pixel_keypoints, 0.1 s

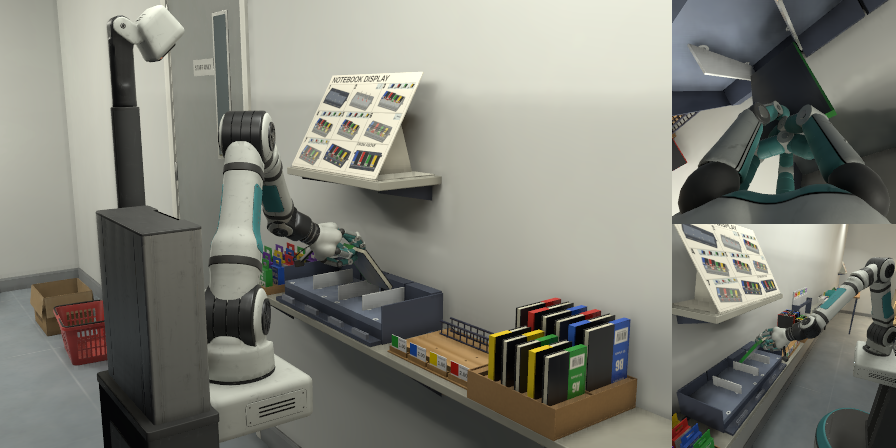R 50 86 1914, 73 39 56, 39 -91 12, 21, tips 0 -3 143, -14 4 117, 14 23 149, -11 23 147, 20 7 91. Base. Camera 637, -2 -98 -19

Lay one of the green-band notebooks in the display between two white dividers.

R485536502516566503519554502t500518486i497502495m498493498r506481491l500499502
